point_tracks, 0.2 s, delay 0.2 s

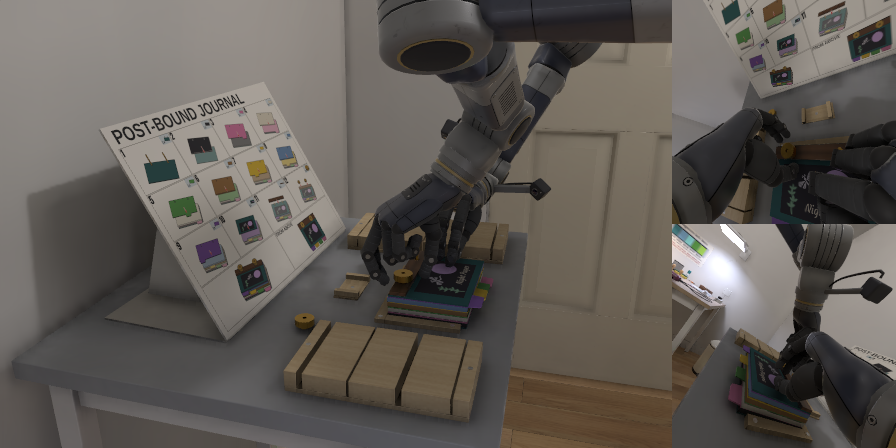R 162 44 916, -31 88 -35, -35 -45 -82, 9, tips 15 37 123, 24 61 125, 6 61 126, -10 40 66, -21 39 60. L 91 63 864, 3 94 34, 99 -7 11, 42, tips 15 -18 124, 24 -75 126, 6 -75 126, -10 -40 66, -21 -39 60. Base. Camera 414, -3 -94 -34
0: (468.2, 181.9, 0.958)
1: (450.2, 258.3, 0.928)
2: (446.0, 249.9, 0.904)
3: (0.015, 0.037, 0.123)
4: (0.024, 0.061, 0.125)
5: (0.006, 0.061, 0.126)
6: (-0.010, 0.040, 0.066)
7: (-0.021, 0.039, 0.060)
10: (403.4, 184.0, 0.823)
11: (424.9, 267.8, 0.867)
12: (380.0, 271.2, 0.860)
13: (0.015, -0.018, 0.124)
14: (0.024, -0.075, 0.126)
15: (0.006, -0.075, 0.126)
16: (-0.010, -0.040, 0.066)
17: (-0.021, -0.039, 0.060)
base: (0.000, 0.000, 0.000)

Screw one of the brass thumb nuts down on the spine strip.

0: (467.7, 187.0, 0.961)
1: (451.9, 267.4, 0.945)
2: (443.2, 251.4, 0.896)
3: (0.014, 0.007, 0.126)
6: (-0.010, 0.041, 0.065)
7: (-0.020, 0.039, 0.060)
10: (402.6, 184.0, 0.824)
11: (423.0, 267.8, 0.868)
12: (380.4, 271.0, 0.861)
13: (0.015, -0.021, 0.124)
14: (0.024, -0.072, 0.126)
15: (0.006, -0.072, 0.126)
